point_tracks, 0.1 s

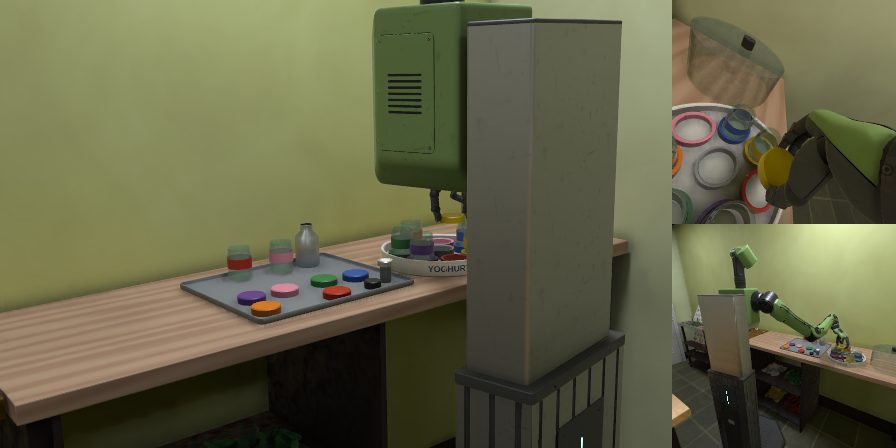R 269 -23 1837, 6 98 19, 96 -11 26, 53, tips 16 13 124, 24 80 125, 6 81 125, -10 43 56. Base. Camera 496, -3 -98 -21
0: (450.0, 161.3, 1.814)
1: (436.9, 214.6, 1.828)
2: (466.0, 211.4, 1.847)
3: (0.016, 0.013, 0.124)
4: (0.024, 0.080, 0.125)
5: (0.006, 0.081, 0.125)
6: (-0.010, 0.043, 0.056)
base: (0.000, 0.000, 0.000)

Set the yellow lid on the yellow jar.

0: (461.9, 159.9, 1.833)
1: (450.4, 212.0, 1.853)
2: (474.6, 210.3, 1.860)
3: (0.017, 0.036, 0.120)
4: (0.023, 0.069, 0.123)
5: (0.006, 0.069, 0.122)
